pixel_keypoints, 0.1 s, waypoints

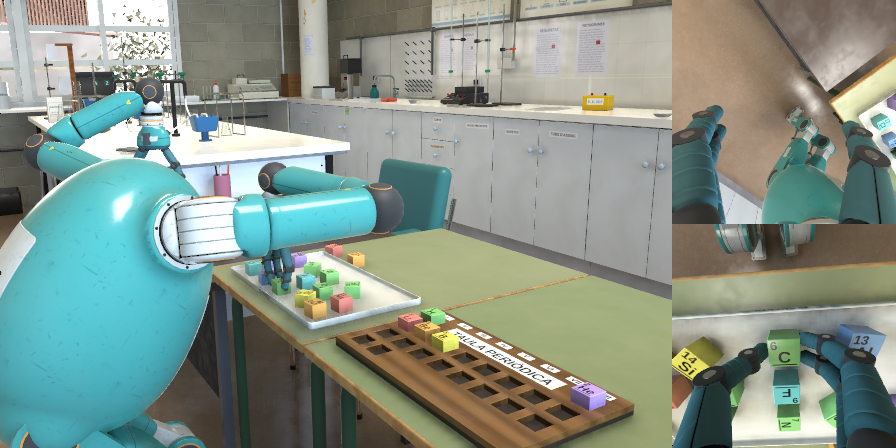R -126 128 1466, 3 97 24, -47 -19 86, 31, tips 0 -24 145, 12 24 146, -12 24 146. L -474 -112 1713, 1 97 23, 97 4 -24, 126, tips 0 75 145, 12 -74 147, -12 -74 147. Base. Camera 1251, -2 -97 -23

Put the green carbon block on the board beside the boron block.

R441499498447579503441573494t500504498i500496499m500496499 L318368500346437500297434500 B500500500
